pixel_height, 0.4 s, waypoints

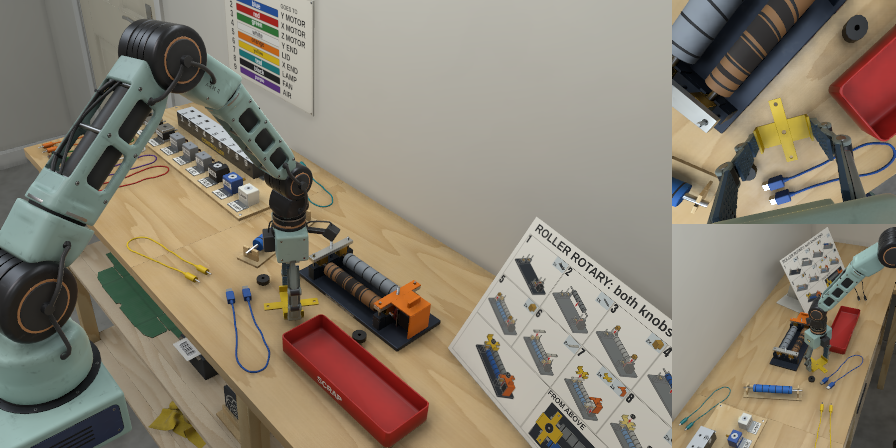R -73 867 1017, 0 100 -1, 19 -1 -98, 84. Base. Camera 888, 1 56 83, 100 -2 0

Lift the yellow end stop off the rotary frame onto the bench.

R290296020501500499511 B500500500
